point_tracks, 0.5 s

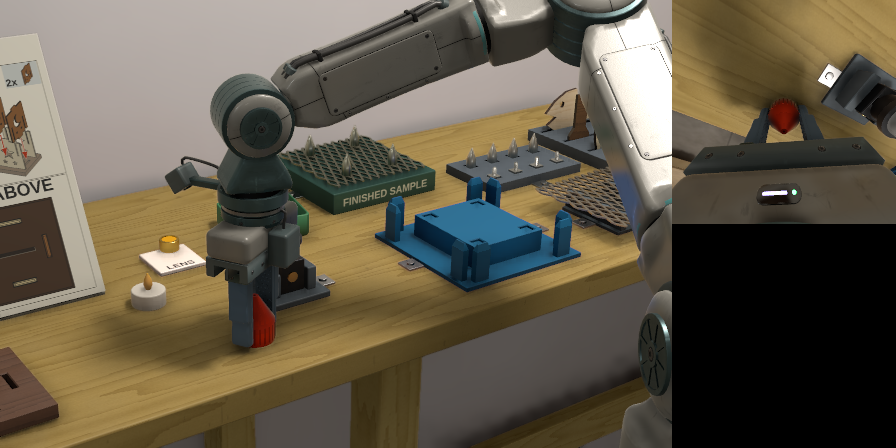R -84 103 1160, -2 92 39, 41 -35 84, 41. Camera 576, 1 -92 -40
0: (252.2, 215.1, 1.113)
1: (239.4, 334.8, 1.134)
2: (267.1, 310.0, 1.185)

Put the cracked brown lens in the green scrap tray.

0: (252.0, 208.8, 1.110)
1: (235.1, 332.6, 1.124)
2: (270.5, 301.1, 1.190)
